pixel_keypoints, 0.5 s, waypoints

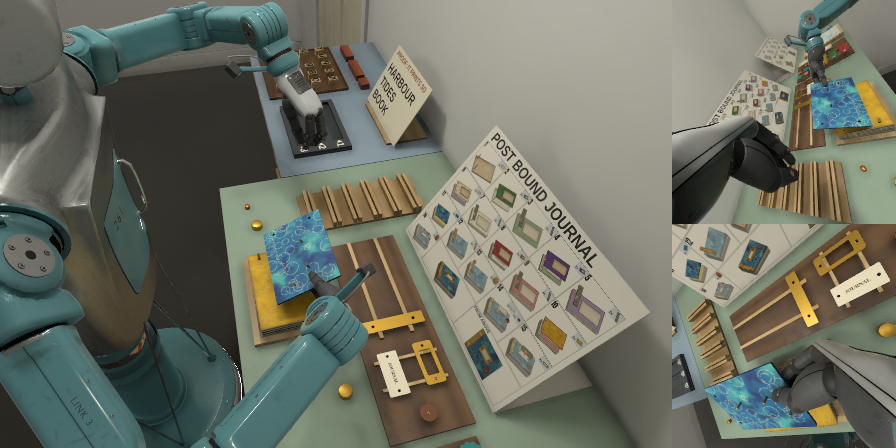R -37 98 809, -45 -51 73, 38 63 67, 0, tips 15 43 123, 21 55 126, 4 56 124. L -64 -169 922, -1 67 74, -75 -49 44, 4, tips 15 -37 124, 21 -57 126, 4 -57 125. Base. Camera 781, 1 -67 -74

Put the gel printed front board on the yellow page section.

R494675495461597489463608488t505534480i498474486m501489494 L465295500462369501473379498t500500500i500500500m500500500 B500500500
